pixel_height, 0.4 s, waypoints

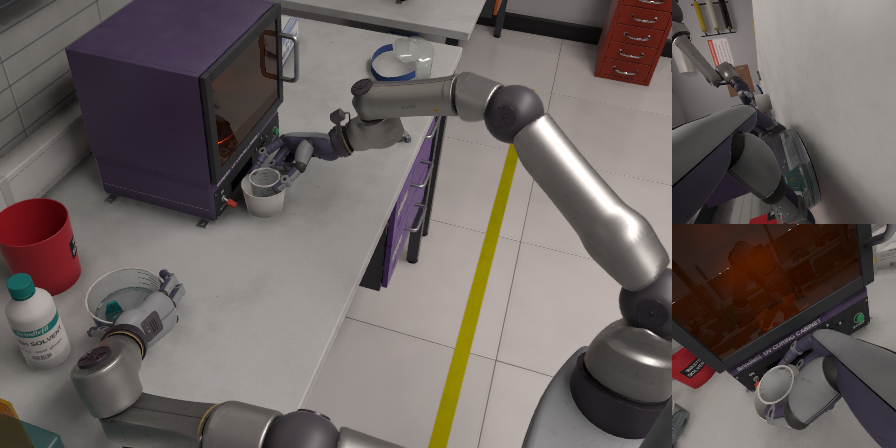R -111 818 1050, -64 49 -59, -63 11 77, 28, tips 17 15 137, 26 87 138, 5 31 79, -11 28 70. L -314 858 730, -58 47 66, -75 0 -66, 106, tips 17 17 134, 28 -115 137, 6 -118 137, -18 -123 130. Camera 885, 2 67 75, 100 -3 0

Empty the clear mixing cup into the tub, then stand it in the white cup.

R268171082500500500516t499491500i501509499m500503514r500502515 L135312034t498511493i502488491m500489493r499488491
